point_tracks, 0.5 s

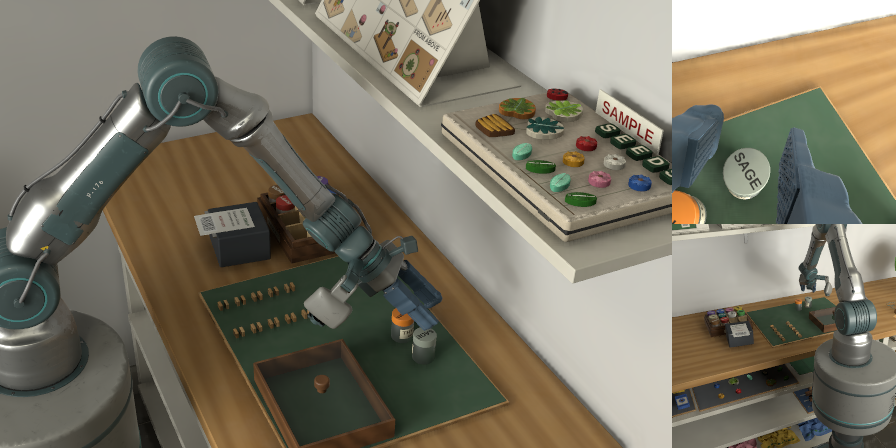R 162 168 1702, 68 69 25, -26 55 -80, 45. Base. Camera 1201, 1 -83 -56
0: (381.4, 272.3, 1.672)
1: (430.3, 307.2, 1.728)
2: (423.5, 330.2, 1.676)
base: (0.000, 0.000, 0.000)

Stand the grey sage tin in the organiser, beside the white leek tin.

0: (381.6, 289.0, 1.691)
1: (429.9, 323.0, 1.747)
2: (423.2, 346.2, 1.696)
